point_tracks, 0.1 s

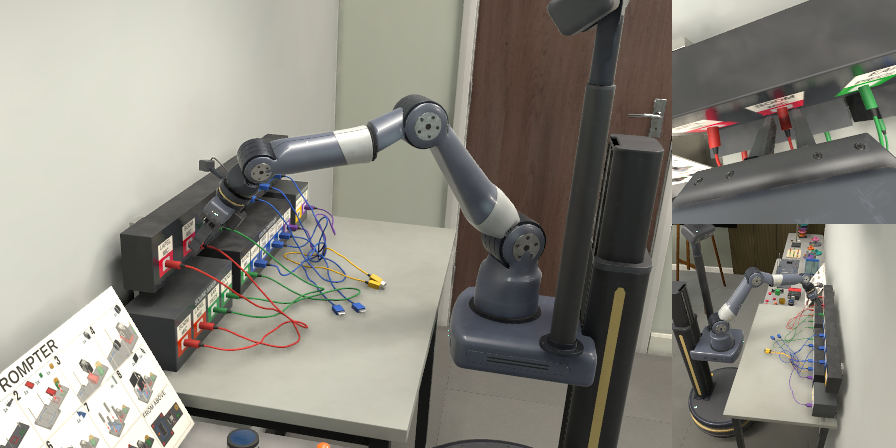R -282 37 1531, -58 71 40, 22 -33 92, 26. Base. Camera 758, 3 -94 -34
0: (228.4, 198.6, 1.483)
1: (193.1, 244.8, 1.510)
2: (202.0, 236.9, 1.552)
base: (0.000, 0.000, 0.000)

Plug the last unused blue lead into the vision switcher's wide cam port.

0: (229.0, 196.8, 1.482)
1: (193.8, 243.1, 1.508)
2: (202.6, 235.2, 1.551)
